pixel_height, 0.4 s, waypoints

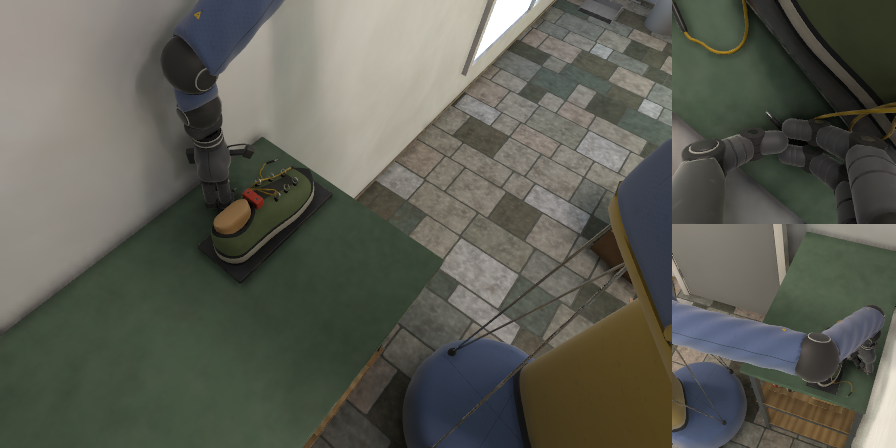R -220 790 577, -1 100 -1, 10 -1 -100, 0, tips 0 -7 158, 15 7 160, -15 5 160. Base. Camera 792, 4 84 54, 100 -5 0

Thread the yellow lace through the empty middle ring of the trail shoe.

R224195000500500500500t500502499i500495499m500498499 B500500500
